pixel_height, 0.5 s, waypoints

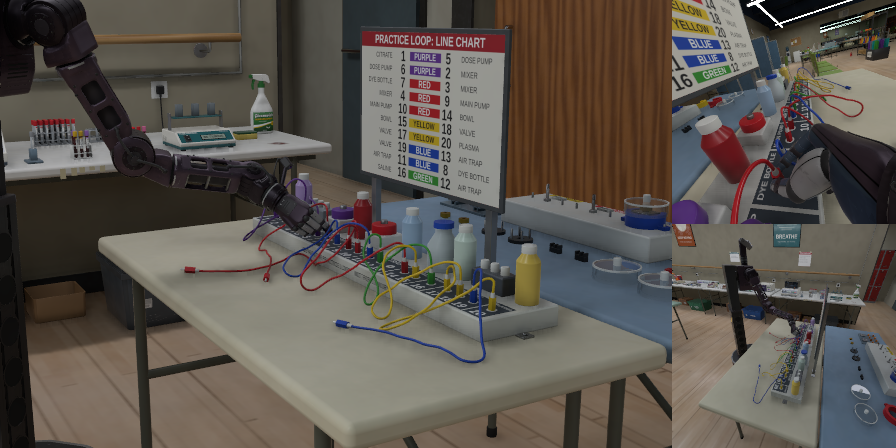R -23 456 1953, 73 61 31, 35 6 -93, 2, tips 10 28 105, 14 47 106, 5 38 53, -9 36 47, -18 35 43. Base. Camera 526, 0 22 97, 100 0 0

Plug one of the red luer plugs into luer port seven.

R326226070511499500498t504511497i501490497m500500501r500500500l500500500 B500500500
